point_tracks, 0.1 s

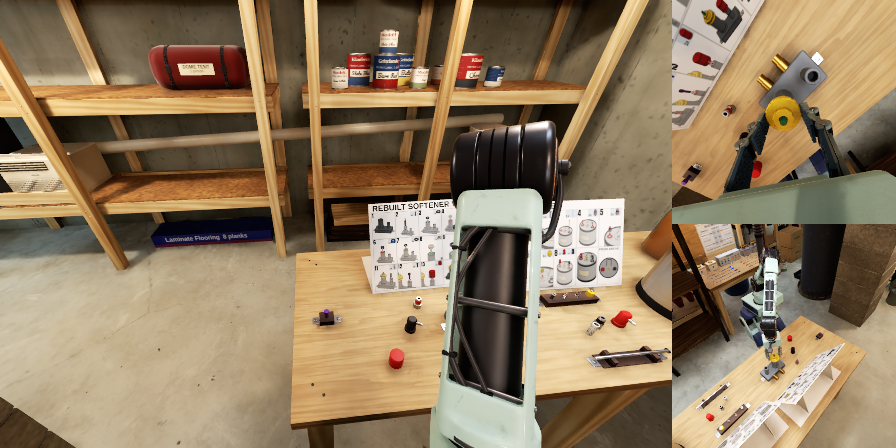R 385 196 722, -1 84 55, 88 26 -39, 55. Base. Camera 696, 0 -83 -56
0: (491.5, 261.7, 0.656)
1: (462.0, 290.2, 0.736)
2: (492.4, 300.4, 0.707)
base: (0.000, 0.000, 0.000)

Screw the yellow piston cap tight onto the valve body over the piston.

0: (491.5, 261.8, 0.657)
1: (460.2, 289.2, 0.741)
2: (495.0, 300.8, 0.707)
